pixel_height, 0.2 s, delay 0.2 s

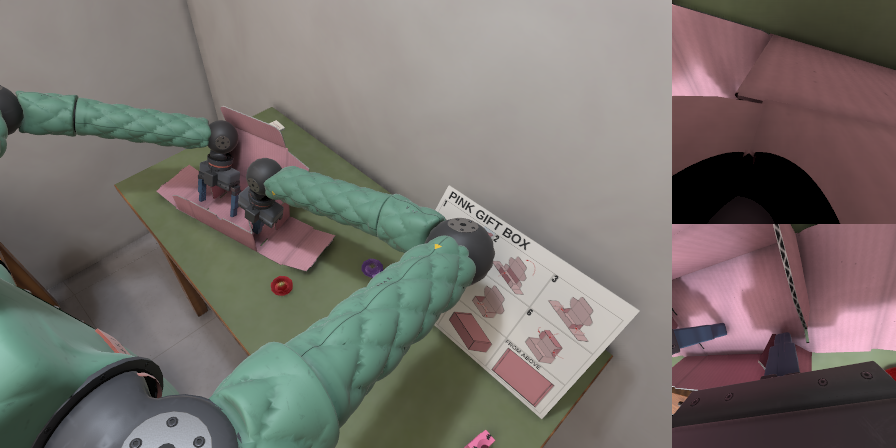R -233 924 781, -24 97 5, 82 23 -53, 0. L -364 941 888, -20 93 -32, 85 0 -53, 110. Base. Camera 959, -2 76 65, 100 2 0

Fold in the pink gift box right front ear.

R246232027500500500501 L217206009498500501501 B500500500
